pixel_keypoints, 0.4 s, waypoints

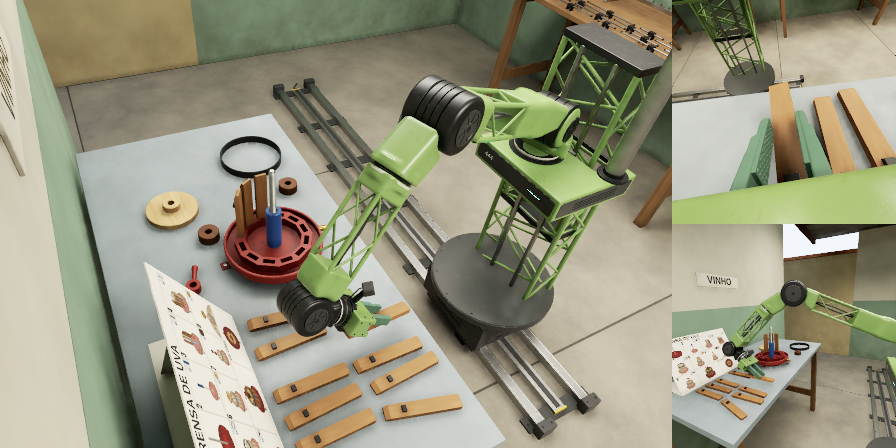R 110 209 1170, 71 19 68, 50 54 -68, 29. Base. Camera 1819, 7 -71 -70

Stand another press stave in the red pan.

R492606476524615476534620482 B500498500
